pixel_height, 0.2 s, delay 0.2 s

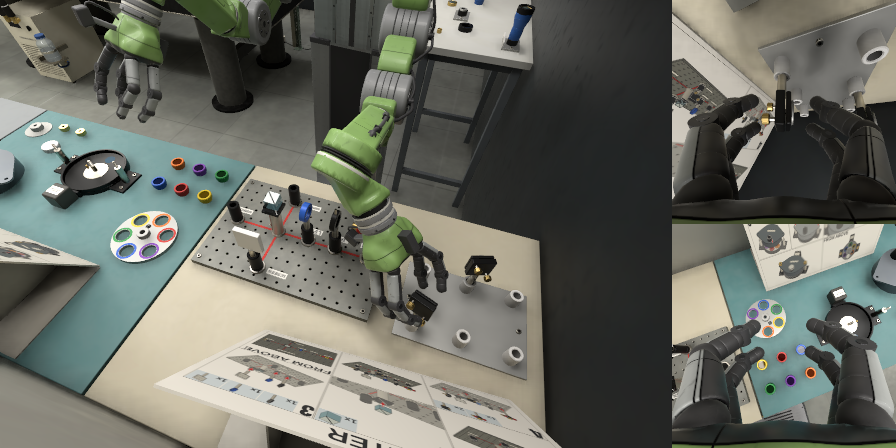R -387 345 540, -39 79 -48, -77 0 64, 50, tips 18 -33 147, 18 33 147, -18 33 147, -18 -33 147. L 140 486 228, 49 77 -42, 66 0 75, 56, tips 18 36 146, 18 -36 147, -18 -36 147, -18 36 147. Base. Camera 586, 1 79 62, 100 -1 0

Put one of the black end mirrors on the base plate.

R122105241500500500501t500500500i500500500m500500500r500500500 L419301095500495501464t500480500i500520500m500519500r500481500 B500500500
